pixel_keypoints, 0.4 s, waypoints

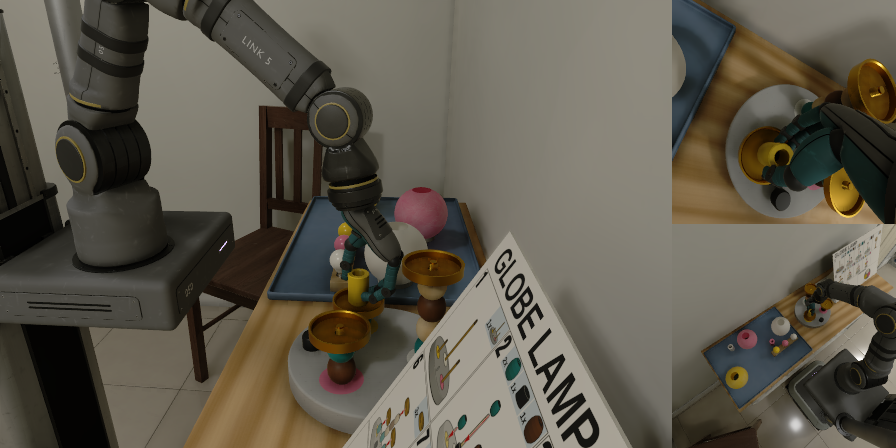R 31 76 646, -34 76 56, 78 56 -29, 25, tips 12 20 104, 18 57 105, 3 57 105. Base. Camera 410, -3 -93 -38

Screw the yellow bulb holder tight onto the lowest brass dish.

R523493461522571505522599494t503522493i499487496m501492497 B500500500
